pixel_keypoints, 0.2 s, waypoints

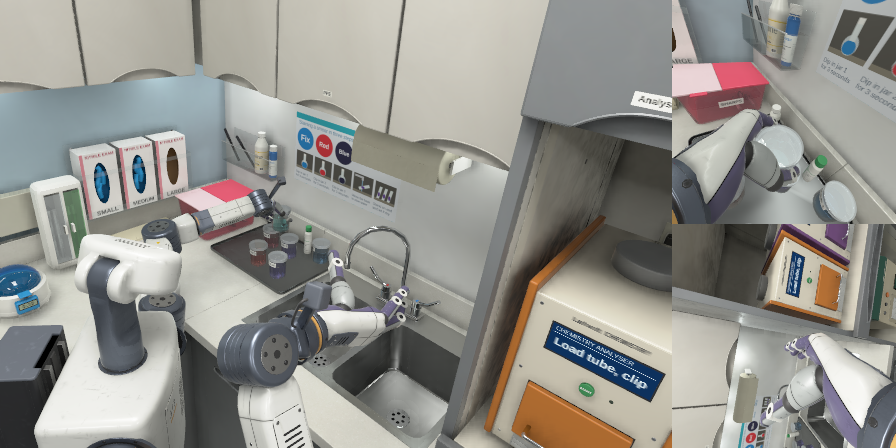R 47 77 710, 20 -57 79, 86 49 14, 96, tips 15 -12 123, 21 106 124, 4 106 125, -13 107 122, -28 104 102. L -184 -30 1755, 55 47 69, 54 42 -73, 42, tips 16 -17 124, 21 -71 124, 4 -77 125, -13 -79 121, -28 -73 110. Base. Camera 1893, 8 -88 -46

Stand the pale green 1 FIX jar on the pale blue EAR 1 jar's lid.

R517670499 L450463503474493506468484500t500466490i500513498m500513497r501507499l500502500 B500500500
